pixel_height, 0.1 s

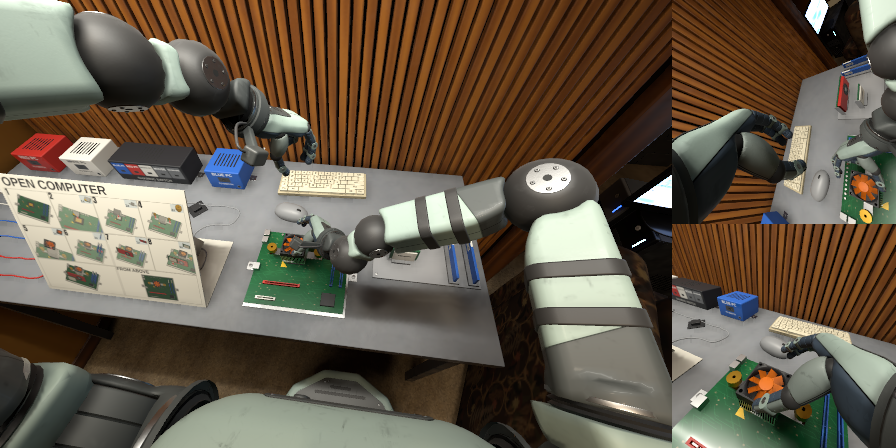R -89 537 342, -66 74 9, 12 -1 99, 73, tips 13 -1 105, 20 84 105, 5 85 105, -9 34 55. L -69 308 348, 1 100 4, -71 4 -70, 32, tips 13 -17 104, 20 -62 105, 5 -62 105, -8 -34 55. Base. Head 7 54. Camera 650, 0 81 58, 100 0 0

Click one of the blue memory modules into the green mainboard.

R309237114504489496482t500510500i500490500m500489500r500500500 L295162342500500500499t500500500i500499500m499499499r500500500 B500500500
